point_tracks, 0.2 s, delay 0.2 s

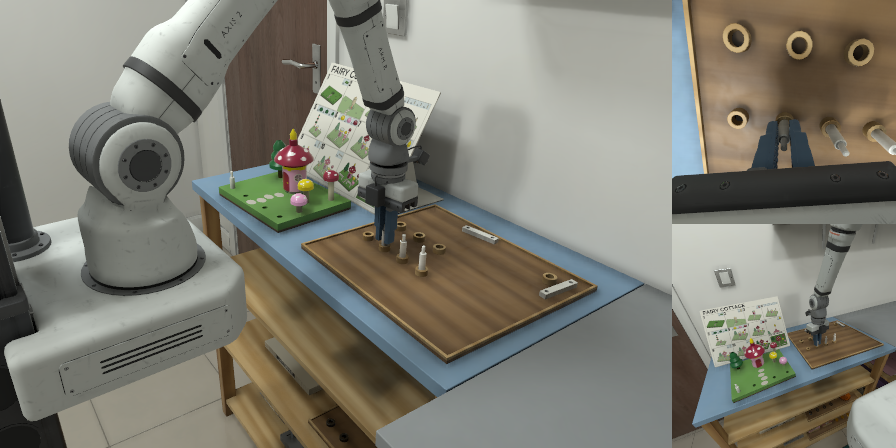R 96 22 1104, -1 90 44, 70 32 -64, 12. Base. Camera 1342, 1 -90 -44
0: (387.0, 177.0, 1.051)
1: (378.0, 231.6, 1.114)
2: (390.2, 237.0, 1.094)
base: (0.000, 0.000, 0.000)

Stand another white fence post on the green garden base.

0: (386.8, 171.1, 1.046)
1: (379.9, 227.2, 1.106)
2: (387.8, 230.6, 1.093)
